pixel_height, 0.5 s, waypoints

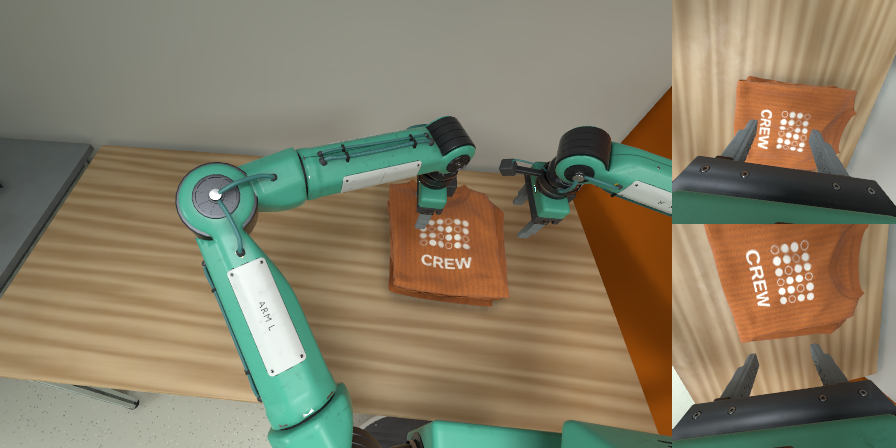R 405 614 442, 1 99 12, 10 -12 99, 70. L 190 614 463, 2 99 12, 12 -12 99, 70. Base. Camera 884, 1 83 56, 100 -1 0

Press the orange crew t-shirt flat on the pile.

R521185294487501501500 L422177294487500501500 B500500500
